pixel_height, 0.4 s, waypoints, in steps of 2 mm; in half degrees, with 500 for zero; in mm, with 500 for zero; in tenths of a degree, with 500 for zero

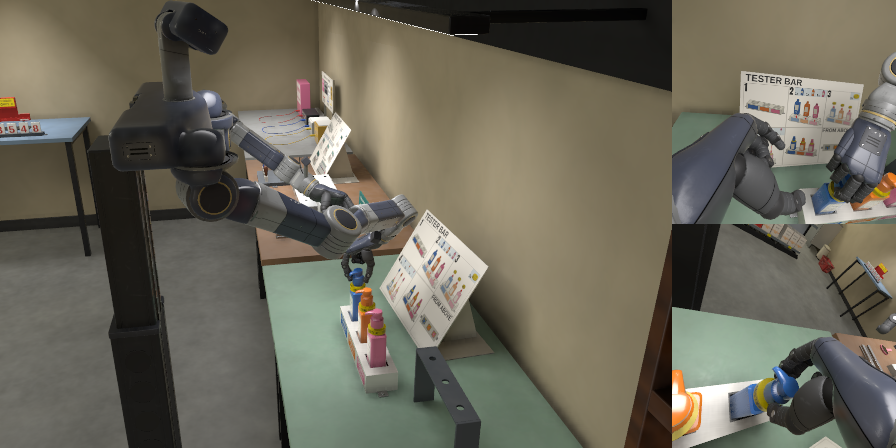R 56 773 1503, 0 100 0, -89 0 45, 28, tips 15 24 125, 24 67 126, 6 67 125, -10 40 66, -21 39 60. L 14 669 1651, 26 67 -70, -94 0 -35, 37, tips 15 -11 124, 15 -83 125, 6 -43 74, -10 -41 66, -22 -39 59. Base. Camera 1797, 0 38 93, 100 1 0

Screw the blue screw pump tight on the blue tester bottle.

R357277511500568499480t505541481i497478492m499480490r500500495l501500497 L342221564t500500500i500499500m500500499r500500500l500500500 B500500500
